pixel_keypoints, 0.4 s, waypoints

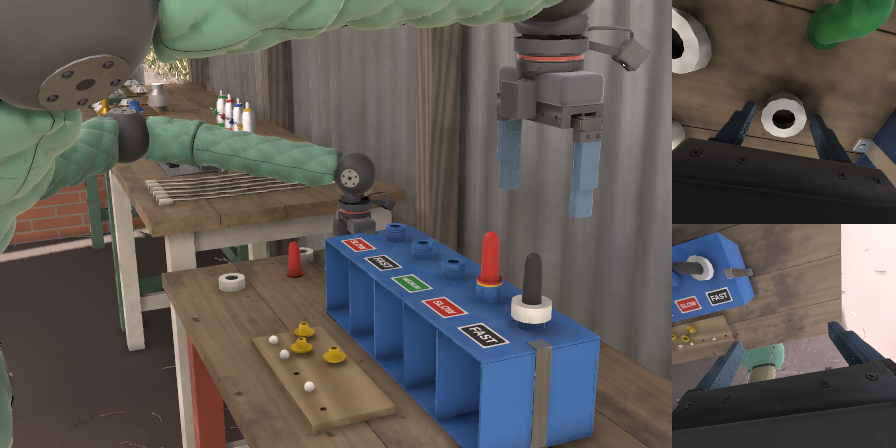R 209 -34 820, 2 96 29, 37 26 -89, 110. L 42 97 1703, 2 96 29, 35 27 -90, 72. Base. Camera 611, -2 -96 -29

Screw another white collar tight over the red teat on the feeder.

R711270500 L518487500525575508514561492 B500500500
